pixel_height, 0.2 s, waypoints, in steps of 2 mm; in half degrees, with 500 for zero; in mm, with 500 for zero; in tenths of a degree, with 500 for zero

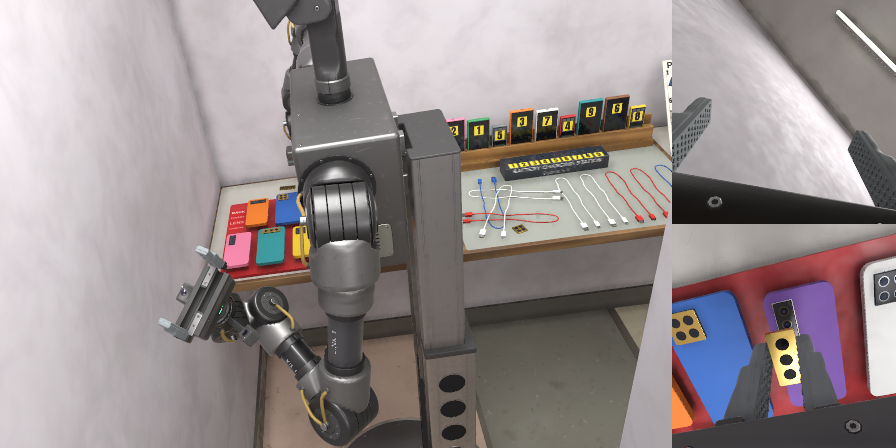R -217 1034 1732, 1 100 0, 100 -1 5, 21. L -308 603 733, -3 -83 -55, 47 -50 73, 110. Base. Camera 1972, -7 57 82, 99 13 0

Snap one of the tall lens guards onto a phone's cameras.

R310179470500500501479 L190286685500500500500 B499500499
